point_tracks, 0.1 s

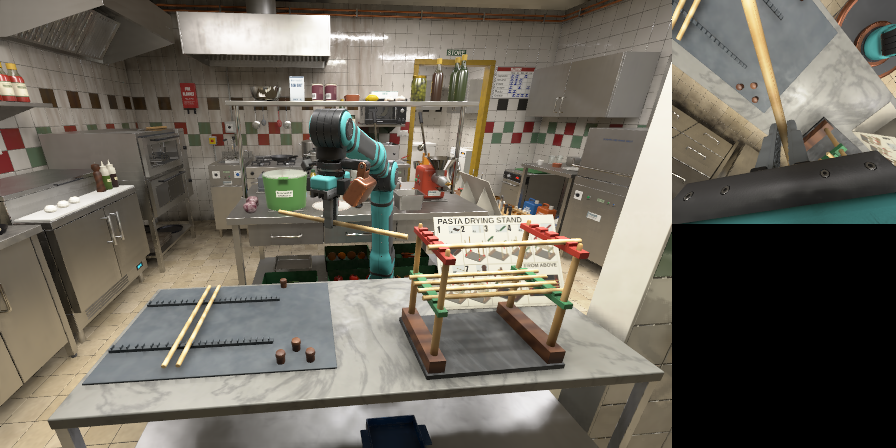R -13 -5 758, -1 94 34, 49 -29 82, 11. Base. Camera 589, 0 -94 -34
0: (330.1, 173.4, 0.717)
1: (326.7, 223.0, 0.745)
2: (332.9, 219.4, 0.771)
base: (0.000, 0.000, 0.000)

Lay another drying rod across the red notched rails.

0: (360.9, 166.6, 0.698)
1: (357.9, 217.7, 0.727)
2: (361.0, 214.5, 0.750)
